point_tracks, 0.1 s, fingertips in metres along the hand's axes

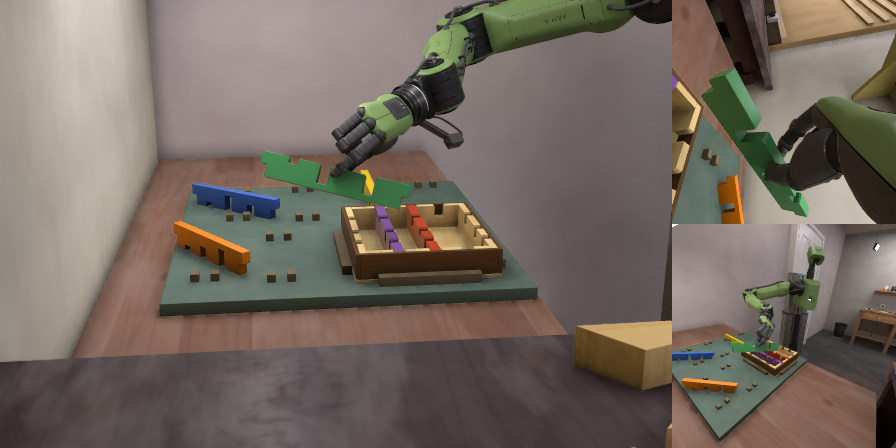R 2 -83 1322, -77 63 10, -17 -5 -98, 0, tips 23 39 125, 23 64 125, 6 43 74, -10 41 66. Base. Camera 483, -1 -95 -30
0: (400.1, 112.8, 1.309)
1: (337.5, 166.9, 1.332)
2: (335.1, 165.4, 1.312)
3 thumb: (0.023, 0.039, 0.125)
4 index: (0.023, 0.064, 0.125)
5 middle: (0.006, 0.043, 0.074)
6 ring: (-0.010, 0.041, 0.066)
base: (0.000, 0.000, 0.000)

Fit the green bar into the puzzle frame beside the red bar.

0: (405.2, 113.2, 1.309)
1: (343.5, 169.7, 1.314)
2: (344.2, 168.8, 1.294)
3 thumb: (0.024, 0.052, 0.121)
4 index: (0.021, 0.053, 0.121)
5 middle: (0.006, 0.044, 0.073)
